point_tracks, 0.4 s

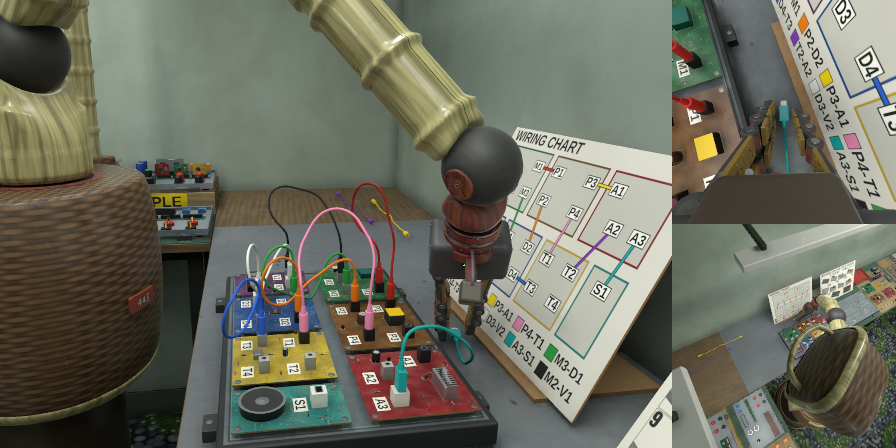R 169 135 766, 7 70 71, 99 3 -12, 24. Base. Camera 1160, 1 -97 -26
0: (464.9, 263.9, 0.681)
1: (440.2, 319.2, 0.769)
2: (472.2, 320.9, 0.763)
base: (0.000, 0.000, 0.000)

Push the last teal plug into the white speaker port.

0: (464.0, 266.3, 0.689)
1: (439.6, 320.7, 0.776)
2: (471.3, 322.4, 0.771)
